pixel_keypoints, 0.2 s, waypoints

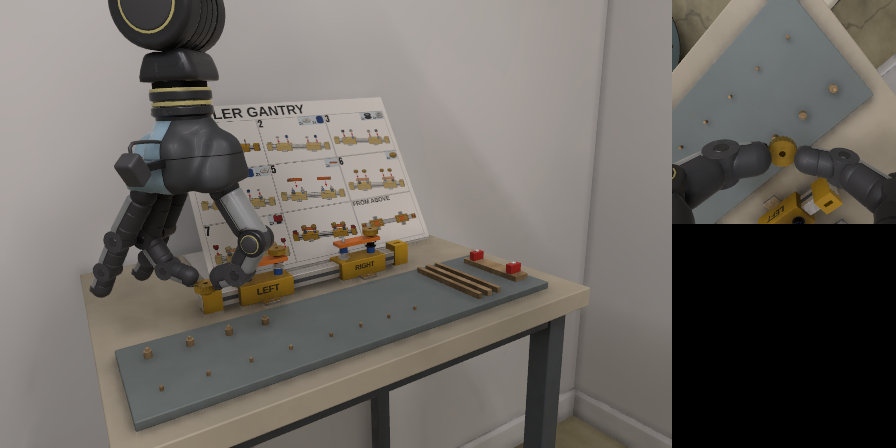R -143 64 527, 5 97 25, -96 -3 29, 17, tips 0 -22 158, 30 110 169, 0 18 160, -30 105 172. Camera 272, -5 -97 -26

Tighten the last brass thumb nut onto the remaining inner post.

R391399569408556565395551566t500506497i500496503m500492496r500504497
